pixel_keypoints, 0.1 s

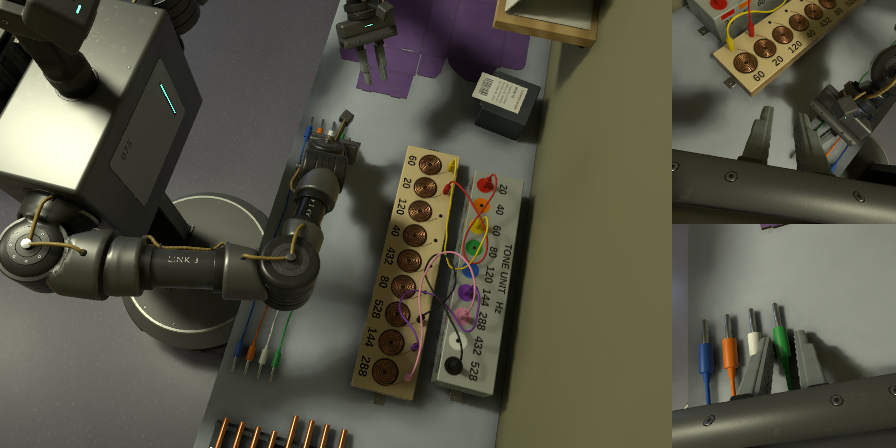R 12 -200 1281, 17 -34 92, 97 24 -9, 22. L 83 -308 1113, 23 86 46, -94 32 -12, 22. Base. Camera 1138, 0 -36 -93

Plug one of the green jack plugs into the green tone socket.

R495392502495373502512379502 L527191501 B500500500
